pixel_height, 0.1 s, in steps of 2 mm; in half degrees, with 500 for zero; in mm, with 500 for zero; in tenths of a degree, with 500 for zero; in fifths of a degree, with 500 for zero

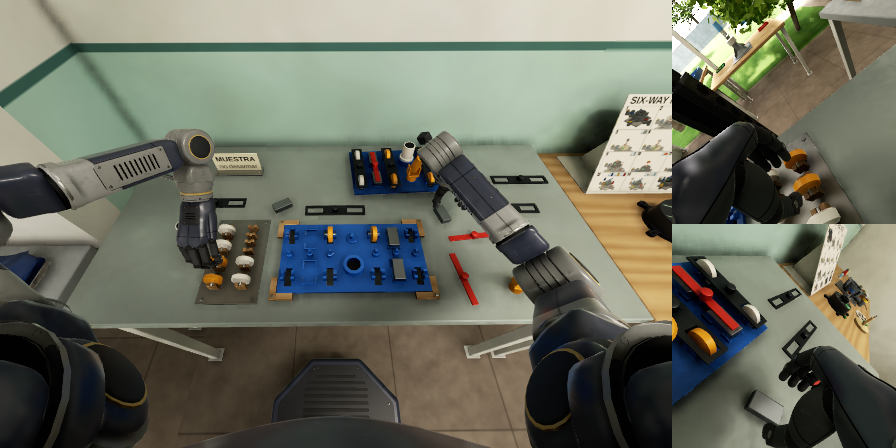R 317 547 455, 0 100 0, 97 1 26, 55, tips 15 12 124, 22 82 126, 4 81 125, -12 82 122, -28 84 110. L -301 518 285, 0 100 -1, 3 1 100, 40, tips 15 -19 124, 21 -74 126, 3 -74 126, -13 -75 121, -27 -77 109. Base. Head 0 55. Camera 1446, 0 82 57, 100 0 0

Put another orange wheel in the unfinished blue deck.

R447202449500500500501t500500500i500500499m500500500r500500500l500500500 L207250464500500500498t500498501i500502500m501502500r500501500l500502500 B500500500 E500500
